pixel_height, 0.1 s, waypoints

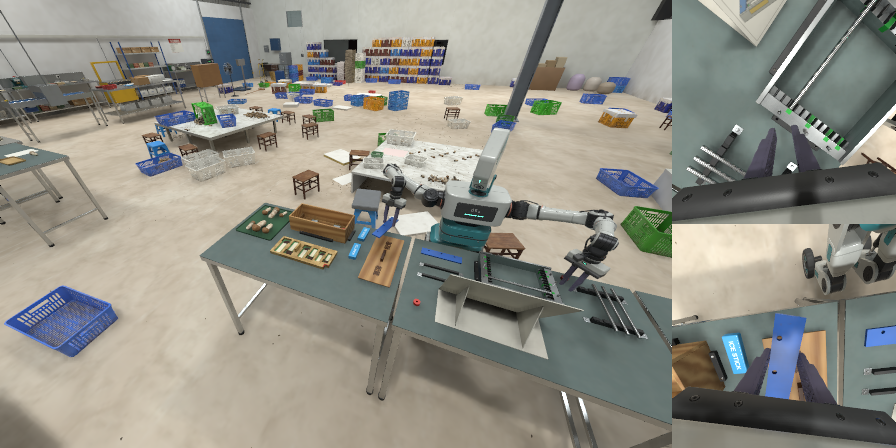R 310 883 1204, -10 99 -11, 76 0 -65, 49. L 1040 906 741, -1 100 0, -38 -1 92, 28. Base. Camera 1007, -1 59 80, 100 1 0

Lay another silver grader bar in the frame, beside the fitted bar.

R388221123500501500489 L588291091499456499500 B500500500
